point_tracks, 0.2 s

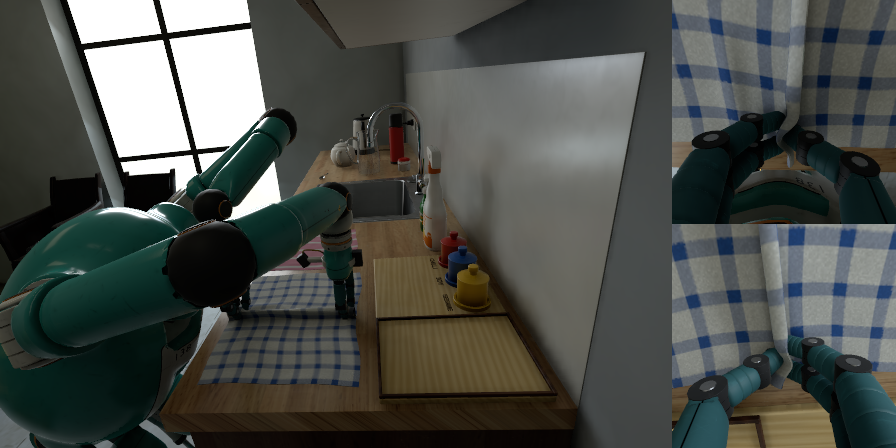R 18 175 743, 11 92 37, 11 -38 92, 0, tips 0 -9 146, 12 5 147, -12 4 147. L -210 186 773, 10 92 37, -10 38 -92, 0, tips 0 7 145, 12 -7 147, -12 -5 146. Base. Camera 456, -11 -92 -37
0: (337.6, 256.4, 0.699)
1: (343.4, 311.2, 0.734)
2: (344.3, 305.4, 0.752)
3: (0.000, -0.009, 0.146)
4: (0.012, 0.005, 0.147)
5: (-0.012, 0.004, 0.147)
10: (224.7, 260.2, 0.729)
11: (235.2, 312.8, 0.764)
12: (238.5, 307.2, 0.782)
13: (0.000, 0.007, 0.145)
14: (0.012, -0.007, 0.147)
15: (-0.012, -0.005, 0.146)
base: (0.000, 0.000, 0.000)

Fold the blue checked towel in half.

0: (337.0, 250.0, 0.694)
1: (342.7, 305.5, 0.729)
2: (343.6, 299.8, 0.747)
3: (0.000, 0.003, 0.141)
4: (0.012, -0.004, 0.143)
5: (-0.012, -0.004, 0.143)
10: (223.2, 254.0, 0.724)
11: (233.9, 307.1, 0.759)
12: (237.2, 301.6, 0.777)
13: (0.000, -0.003, 0.141)
14: (0.012, 0.002, 0.143)
15: (-0.012, 0.001, 0.143)
